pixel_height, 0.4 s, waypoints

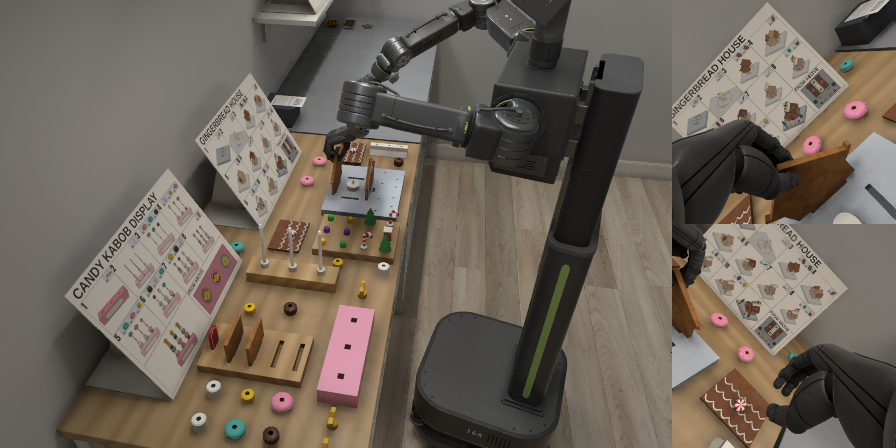R 72 806 1606, 0 100 0, -100 0 7, 17, tips 13 25 104, 20 54 105, 5 54 105, -8 34 56, -18 33 50. L -7 849 1392, -8 100 2, 96 8 -26, 3, tips 13 -33 104, 19 -48 106, 4 -47 106, -8 -34 56, -18 -33 50. Base. Camera 969, -1 62 79, 100 1 0

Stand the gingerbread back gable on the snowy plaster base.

R361108163500500500501t500500500m500501499r500500500l500500500 L336158115500500499497t500481492i499508497m500509496r500499500l500500501
